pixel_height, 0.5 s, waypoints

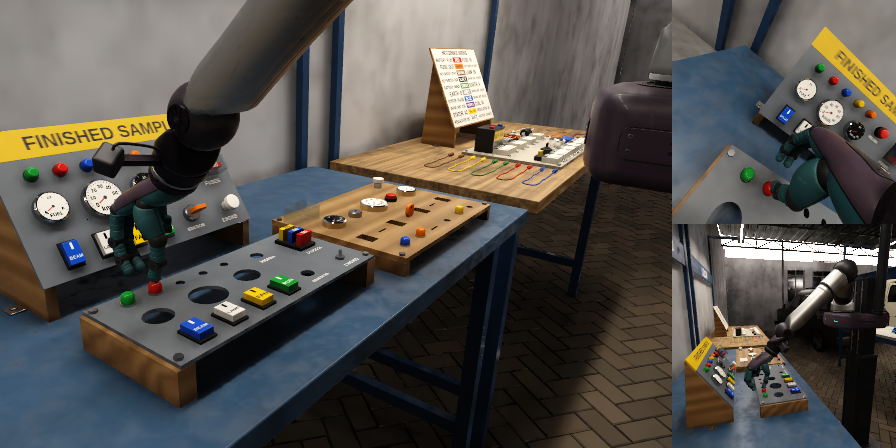R -241 290 627, 0 100 -1, -82 1 58, 26, tips 14 26 124, 24 67 125, 6 67 125, -10 40 66, -22 39 59. Base. Camera 335, 1 33 94, 100 -4 0

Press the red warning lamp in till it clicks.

R163247067501500500498t501501500m500500501r500500499l500500500 B500500500
